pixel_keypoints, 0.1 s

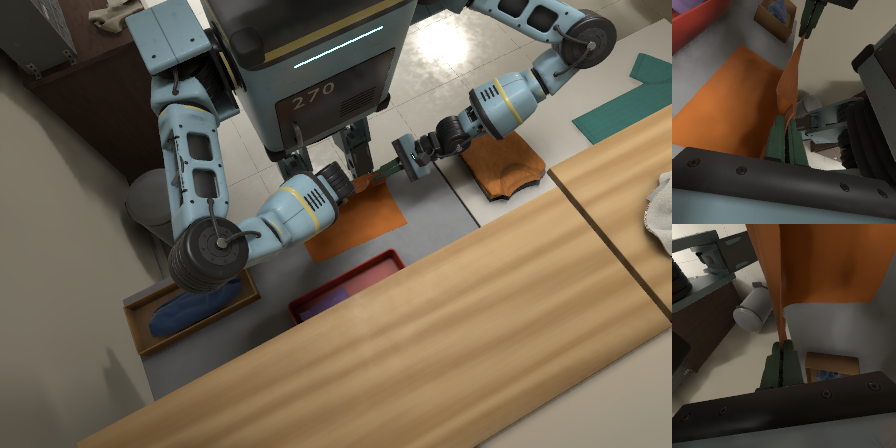R -100 -36 1012, -44 21 87, 45 89 2, 2. L 107 -126 1067, -82 41 40, -45 -89 -2, 2. Base. Camera 1045, -6 -37 -93

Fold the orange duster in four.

R480464501457475501464491502 L584398497539423499544439500 B500500500
